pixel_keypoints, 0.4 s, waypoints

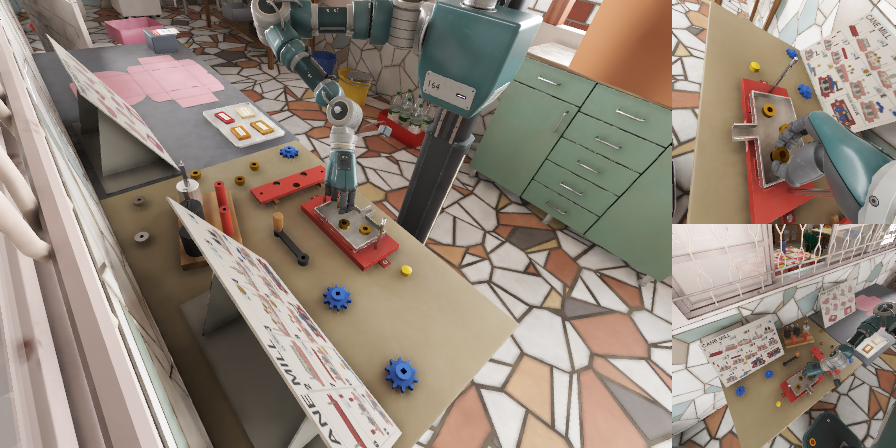R 20 -51 831, -11 70 71, 5 72 -70, 19, tips 15 29 124, 23 61 125, 6 64 125, -10 42 56, -22 41 51. Base. Camera 592, 11 -70 -71

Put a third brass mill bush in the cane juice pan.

R513414506506467499507476511t502517495i498491497m499493497r500500500l500500500 B500499500
